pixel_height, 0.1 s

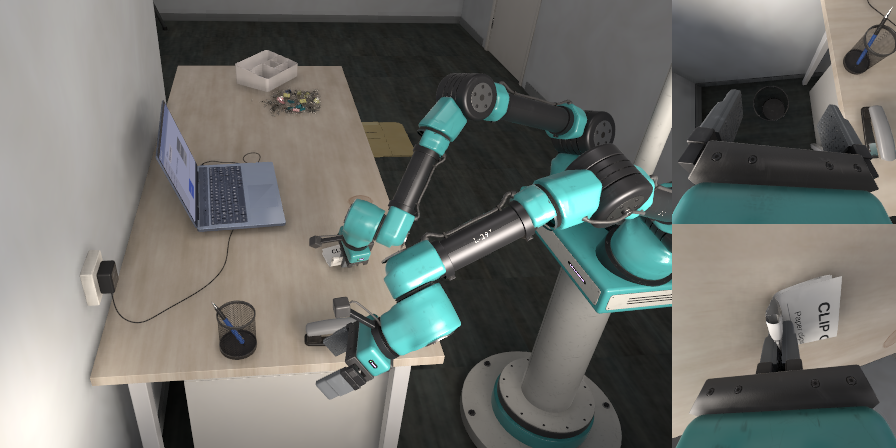R 73 949 1189, -13 93 34, -32 -37 87, 2. L 27 755 664, -77 64 0, 10 12 99, 94. Camera 965, 3 57 82, 100 -4 0

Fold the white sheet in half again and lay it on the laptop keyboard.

R346254033495500498503 L331364210
